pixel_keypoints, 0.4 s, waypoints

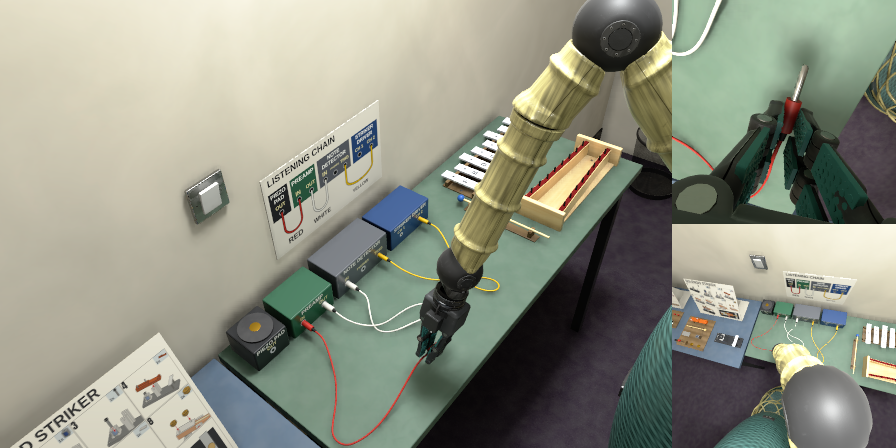R 201 264 1253, -14 78 60, 72 50 -48, 12. Camera 1133, -9 -74 -67

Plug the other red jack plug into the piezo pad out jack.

R569613506543676483551683494
